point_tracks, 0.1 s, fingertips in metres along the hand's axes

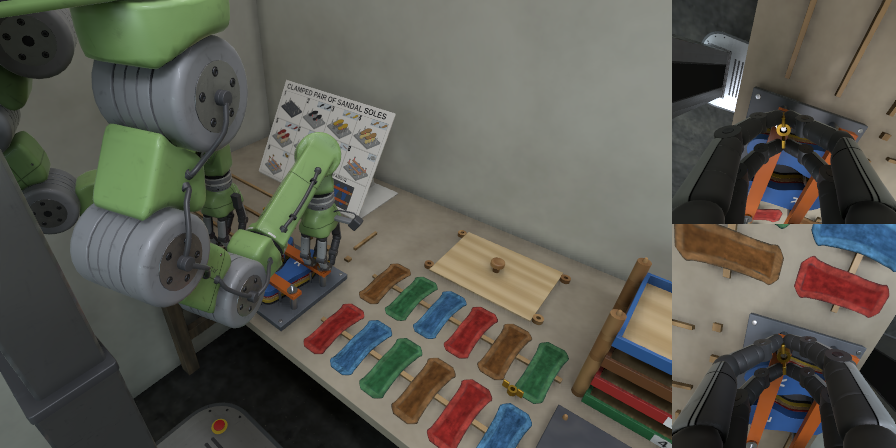R -30 79 952, 2 81 59, -40 55 -74, 0, tips 19 -8 146, 18 7 146, -18 7 146, -18 -7 146. L -244 38 1012, 1 81 59, 40 -54 74, 0, tips 19 6 145, 18 -8 146, -18 -7 146, -18 6 146. Base. Camera 709, -1 -81 -59
0: (318.9, 213.8, 0.881)
1: (322.9, 256.7, 0.960)
2: (319.0, 262.3, 0.945)
3 thumb: (0.019, -0.008, 0.146)
4 index: (0.018, 0.007, 0.146)
5 middle: (-0.018, 0.007, 0.146)
6 ring: (-0.018, -0.007, 0.146)
10: (219.7, 195.5, 0.942)
11: (230.9, 237.3, 1.020)
12: (225.9, 242.3, 1.005)
13 thumb: (0.019, 0.006, 0.145)
14 index: (0.018, -0.008, 0.146)
15 middle: (-0.018, -0.007, 0.146)
16 ring: (-0.018, 0.006, 0.146)
base: (0.000, 0.000, 0.000)

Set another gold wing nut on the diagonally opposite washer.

0: (318.8, 214.0, 0.882)
1: (324.5, 257.6, 0.957)
2: (317.3, 261.7, 0.947)
3 thumb: (0.019, 0.009, 0.138)
4 index: (0.018, -0.017, 0.133)
5 middle: (-0.018, -0.017, 0.133)
6 ring: (-0.018, 0.017, 0.133)
10: (219.7, 195.3, 0.943)
11: (232.5, 237.8, 1.019)
12: (224.6, 241.3, 1.009)
13 thumb: (0.019, -0.008, 0.138)
14 index: (0.018, 0.015, 0.133)
15 middle: (-0.018, 0.017, 0.133)
16 ring: (-0.018, -0.017, 0.133)
